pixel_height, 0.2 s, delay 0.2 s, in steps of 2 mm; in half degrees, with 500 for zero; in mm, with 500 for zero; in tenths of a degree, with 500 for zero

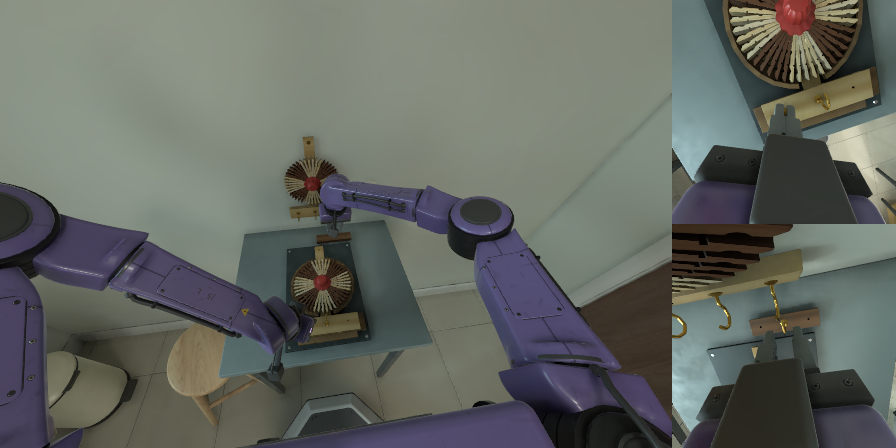R -6 580 526, -3 97 25, 99 0 14, 26. L -86 602 210, 13 93 34, 93 0 -36, 3. Base. Camera 1461, 0 73 68, 100 0 0

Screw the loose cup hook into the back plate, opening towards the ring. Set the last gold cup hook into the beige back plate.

R333226440 L302321428497500502535 B500500500
